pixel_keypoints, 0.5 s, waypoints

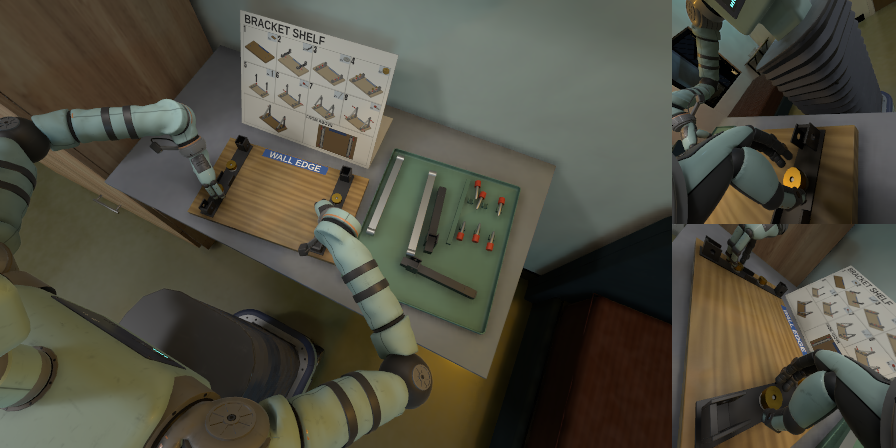R -26 -2 851, 5 38 92, -27 -88 38, 32, tips 13 17 104, 20 62 105, 5 62 105. L -323 -95 907, 5 38 92, -53 -78 35, 35, tips 10 -14 105, 20 -62 106, 5 -62 105. Base. Camera 833, -5 -38 -92

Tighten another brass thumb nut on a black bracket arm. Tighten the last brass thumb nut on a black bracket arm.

R484469514494515511484486513t500500500i501500500m500501500 L362414513376441509386457514t502499500i500500500m500500500 B500500500
